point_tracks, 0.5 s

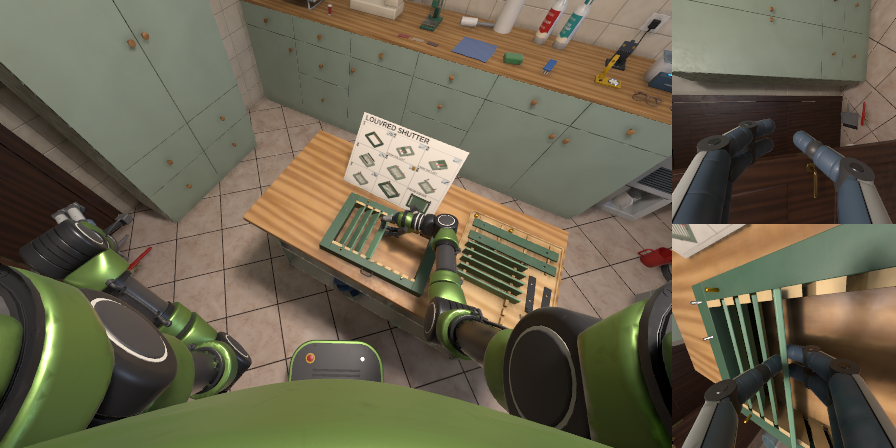R 190 15 1000, -48 20 85, 74 62 27, 0, tips 0 -8 144, 12 9 146, -12 9 146. L -583 -12 592, -71 -44 55, 16 66 74, 20, tips 0 19 146, 12 -18 147, -12 -18 147. Base. Camera 931, 0 -49 -87
0: (406.3, 220.6, 0.897)
1: (382.2, 225.3, 0.997)
2: (385.8, 228.5, 1.002)
3: (0.000, -0.008, 0.144)
4: (0.012, 0.009, 0.146)
5: (-0.012, 0.009, 0.146)
10: (91.1, 243.3, 0.526)
11: (88.8, 223.7, 0.606)
12: (73.3, 212.0, 0.577)
13: (0.000, 0.019, 0.146)
14: (0.012, -0.018, 0.147)
15: (-0.012, -0.018, 0.147)
base: (0.000, 0.000, 0.000)

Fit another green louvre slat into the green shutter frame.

0: (403.1, 221.2, 0.910)
1: (379.7, 225.8, 1.009)
2: (383.2, 228.9, 1.015)
3: (0.000, 0.018, 0.128)
4: (0.012, -0.015, 0.133)
5: (-0.012, -0.015, 0.133)
10: (91.1, 243.3, 0.526)
11: (88.8, 223.6, 0.607)
12: (73.3, 212.0, 0.577)
